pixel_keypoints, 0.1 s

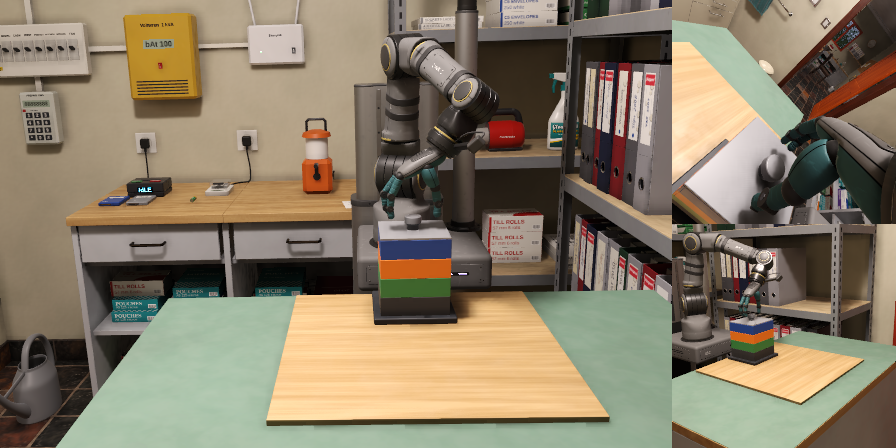R 137 -22 1172, 3 97 25, -100 2 4, 68, tips 13 -1 104, 18 79 105, 4 80 105. Base. Camera 467, -3 -97 -25

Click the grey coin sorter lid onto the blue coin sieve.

R576341496602443496549445496t500499500i500501500m500501500 B500500500
